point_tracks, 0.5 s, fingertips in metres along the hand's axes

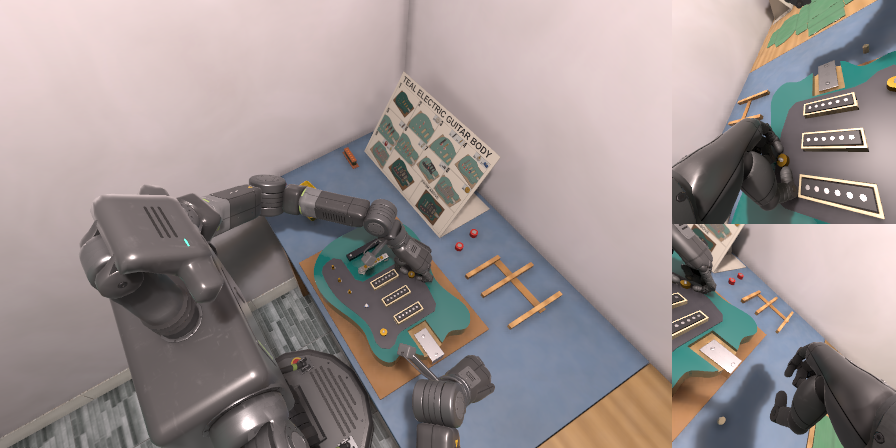R 262 335 870, 8 54 84, 81 -53 26, 12, tips 18 28 106, 17 66 107, 7 44 74, -10 40 66, -21 39 60. L 206 141 1105, 8 54 84, -87 -37 32, 12, tips 17 -28 106, 17 -66 107, 6 -43 74, -10 -40 66, -22 -39 60. Base. Camera 1890, -9 -54 -84
0: (468.4, 366.2, 0.770)
1: (452.1, 384.6, 0.866)
2: (463.2, 375.2, 0.875)
3 thumb: (0.018, 0.028, 0.106)
4 index: (0.017, 0.066, 0.107)
5 middle: (0.007, 0.044, 0.074)
6 ring: (-0.010, 0.040, 0.066)
7 little: (-0.021, 0.039, 0.060)
10: (414.7, 253.9, 1.005)
11: (405.6, 272.7, 1.110)
12: (416.4, 277.5, 1.100)
13 thumb: (0.017, -0.028, 0.106)
14 index: (0.017, -0.066, 0.107)
15 middle: (0.006, -0.043, 0.074)
16 ring: (-0.010, -0.040, 0.066)
17 little: (-0.022, -0.039, 0.060)
base: (0.000, 0.000, 0.000)

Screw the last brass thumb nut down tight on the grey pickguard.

0: (468.3, 366.2, 0.770)
1: (452.1, 384.6, 0.866)
2: (463.1, 375.2, 0.875)
6 ring: (-0.010, 0.041, 0.065)
7 little: (-0.021, 0.040, 0.059)
10: (414.8, 253.4, 1.005)
11: (406.4, 272.5, 1.109)
12: (415.7, 276.7, 1.101)
13 thumb: (0.017, -0.029, 0.107)
14 index: (0.018, -0.059, 0.107)
16 ring: (-0.010, -0.041, 0.066)
17 little: (-0.021, -0.039, 0.060)
